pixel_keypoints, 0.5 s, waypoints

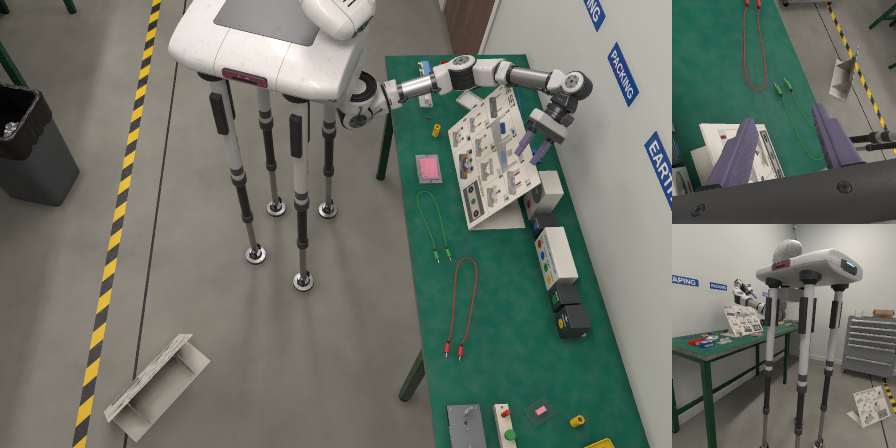R 537 -192 1569, -50 81 30, -84 -38 -37, 50. Base. Camera 2375, 3 -51 -86

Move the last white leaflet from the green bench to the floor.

R714342500697405500679389500 B491559596
